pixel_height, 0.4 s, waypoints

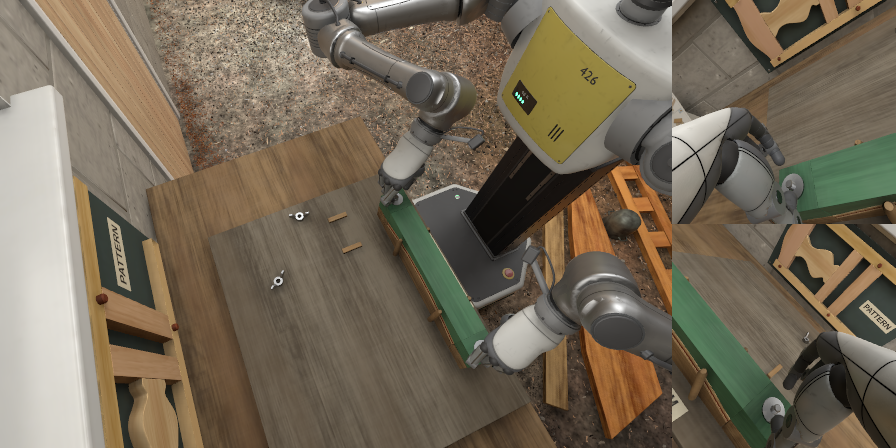R 132 684 397, 0 100 0, -74 0 -67, 20, tips 15 25 123, 18 74 124, 7 47 72, -11 45 64. L 268 685 75, 0 100 0, 76 0 65, 20, tips 15 -25 122, 18 -74 123, 7 -48 71, -11 -45 64. Base. Camera 835, -1 90 43, 100 1 0

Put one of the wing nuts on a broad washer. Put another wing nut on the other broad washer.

R399187179500500500506t499497500i500505500m500500507r500499507 L490343179500500500506t500504500i499494500m500501508r500502507 B500500500
